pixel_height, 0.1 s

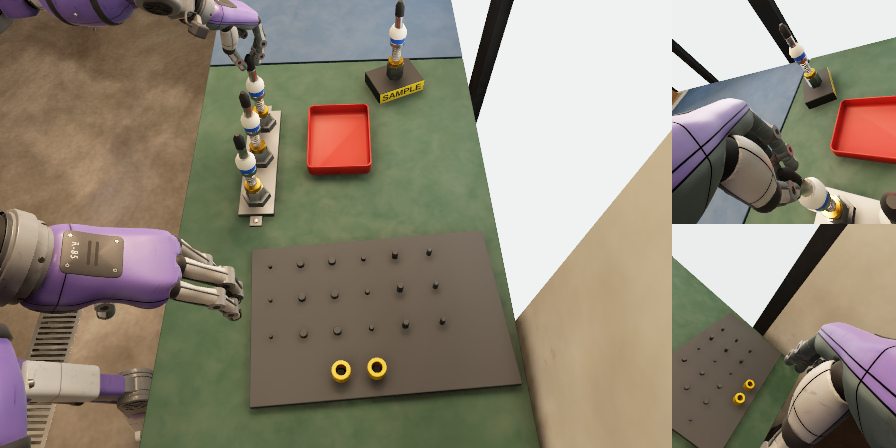R -176 424 175, 0 100 0, 98 0 18, 96, tips 15 -12 123, 21 106 124, 4 106 125, -13 107 122. L -189 617 725, 0 100 1, -74 0 -68, 10, tips 16 -35 125, 24 -60 125, 6 -59 125, -10 -43 55. Base. Camera 806, -3 86 51, 100 4 0

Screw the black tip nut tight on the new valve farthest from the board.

R167296381 L247059188499548500490t500489496i499505498m500506497r500500500 B500500500
